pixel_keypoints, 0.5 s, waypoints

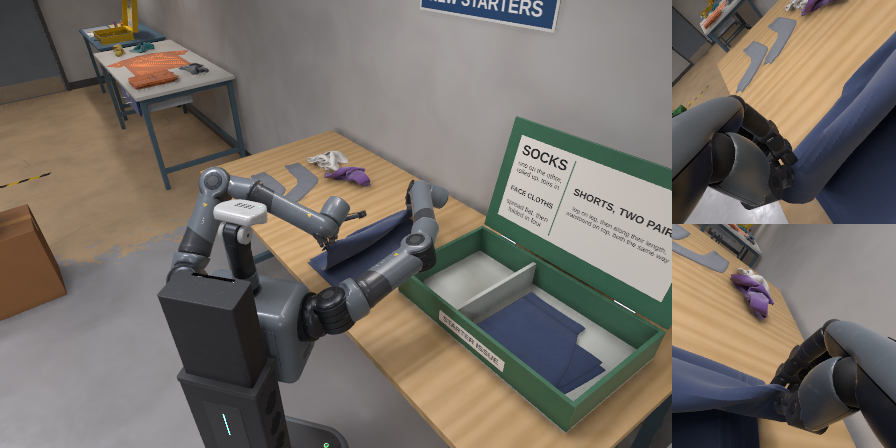R 292 -63 1810, -3 58 82, -25 -80 55, 0, tips 15 44 121, 25 59 125, 6 59 125, -13 53 121. L -17 62 1547, 5 81 58, 39 52 -76, 0, tips 17 -46 120, 25 -59 124, 6 -58 124, -13 -52 121. Base. Camera 1076, -6 -83 -56

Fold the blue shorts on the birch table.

R583457502579491499577485500t507532481i498476489m500486493r500500500 L502515495503558500501552500t506470482i498523489m500512495r500500500 B500500500
